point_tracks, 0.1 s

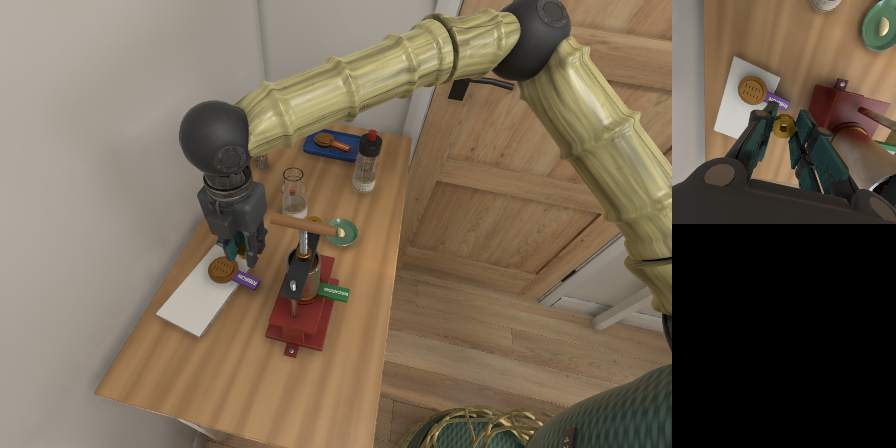R -158 41 578, -8 62 78, 96 27 -12, 26. Camera 628, 7 -62 -78
0: (233.0, 200.3, 0.485)
1: (232.1, 243.0, 0.581)
2: (256.5, 250.4, 0.576)

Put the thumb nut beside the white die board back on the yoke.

0: (217.5, 198.8, 0.426)
1: (226.1, 251.4, 0.518)
2: (239.4, 250.4, 0.521)
